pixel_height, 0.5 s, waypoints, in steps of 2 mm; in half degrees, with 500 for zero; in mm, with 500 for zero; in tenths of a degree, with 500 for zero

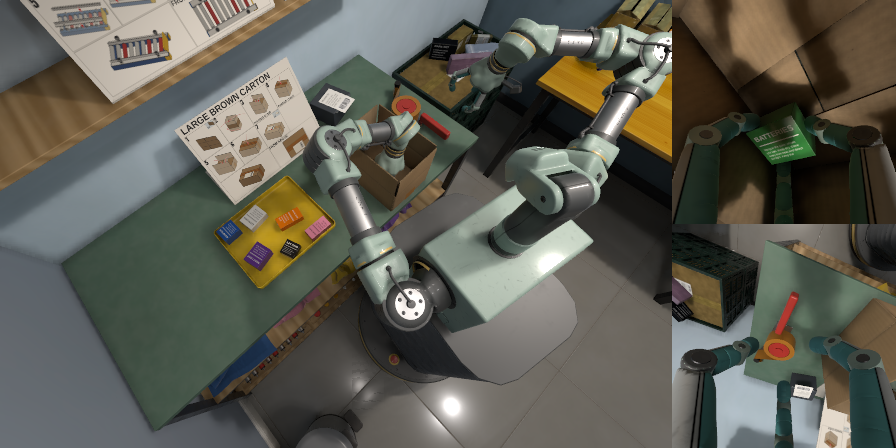R 357 733 744, -19 94 29, -84 0 -54, 65, tips 0 -40 147, 35 20 147, -35 20 146. L 109 929 554, -17 97 -16, 71 24 66, 57, tips 0 34 146, 34 -19 147, -31 -19 146. Base. Camera 1782, -4 91 40, 100 5 0

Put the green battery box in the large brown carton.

R464094525t500499501i500500500m500500500 L380183427500500500514t500508500i505497500m494497500 B500500500
